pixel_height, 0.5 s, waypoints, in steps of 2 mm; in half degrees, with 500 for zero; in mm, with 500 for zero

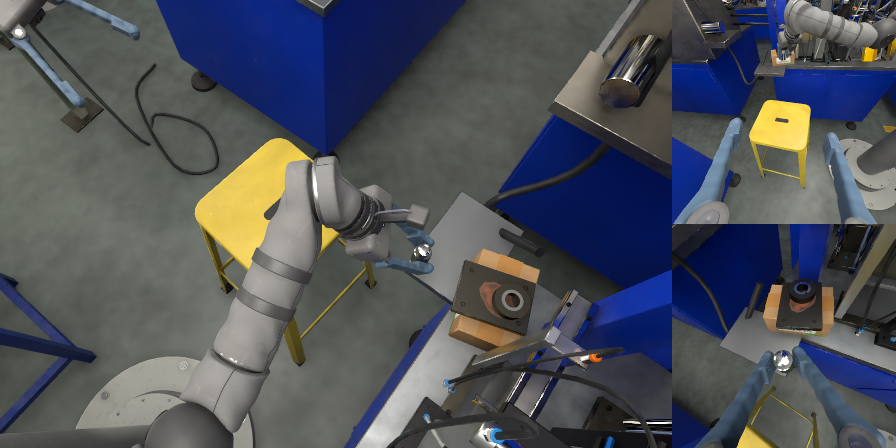R 139 702 236, 65 76 -8, -11 -1 -99, 27. L -363 575 507, 74 55 -38, -56 20 -81, 124. Camera 1541, 0 92 38, 100 0 0

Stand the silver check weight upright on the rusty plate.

R478281423500522499473 L104065483500500500500
